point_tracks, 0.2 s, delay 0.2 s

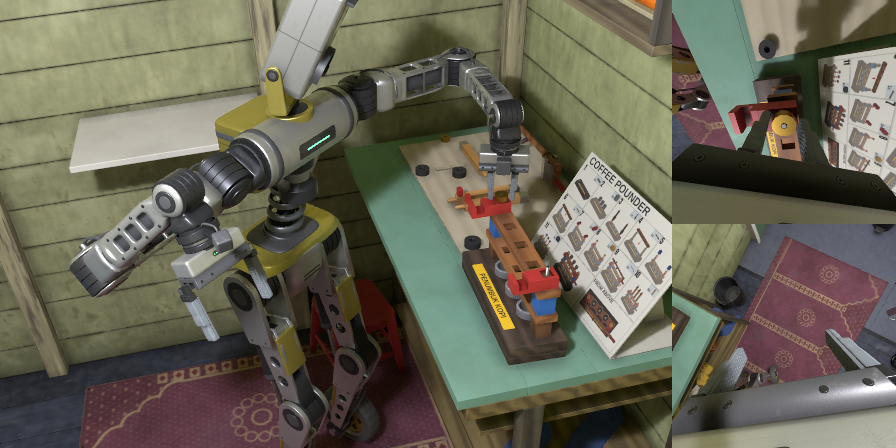R -153 137 1131, 39 88 28, -62 48 -62, 110. L 391 -71 1702, 7 82 56, 98 6 -21, 38. Base. Camera 1162, -7 -82 -57
0: (203.9, 243.7, 1.097)
1: (265.9, 288.0, 1.171)
2: (207.5, 333.8, 1.090)
10: (503.7, 148.1, 1.634)
11: (513.3, 193.5, 1.696)
12: (488.0, 192.3, 1.708)
base: (0.000, 0.000, 0.000)

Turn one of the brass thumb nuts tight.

0: (204.4, 243.7, 1.097)
1: (266.2, 288.1, 1.171)
2: (207.7, 333.8, 1.090)
10: (503.7, 148.1, 1.634)
11: (513.3, 193.4, 1.696)
12: (488.0, 192.3, 1.708)
